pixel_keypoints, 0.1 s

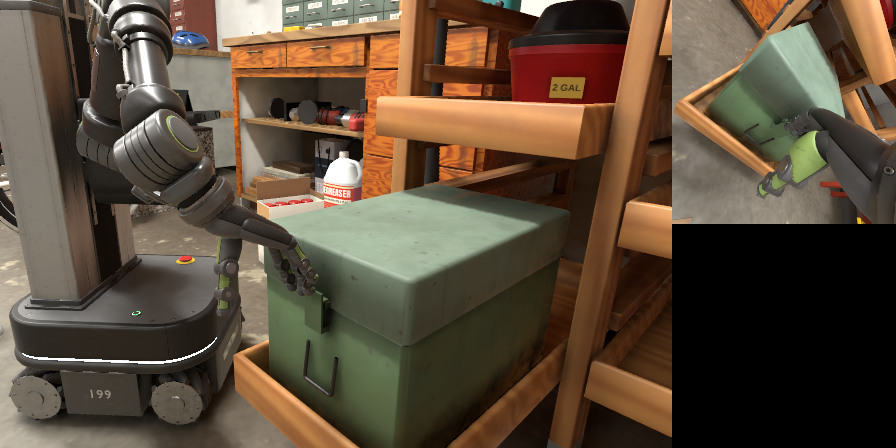R -92 88 567, 8 99 14, 80 -15 58, 83, tips 16 -2 113, 25 98 110, 7 102 114, -11 101 110, -29 97 91. Camera 511, 2 -96 -30

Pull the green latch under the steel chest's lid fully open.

R423446491395603488468576488t500500500i500502499m500500501r500502500l500501499
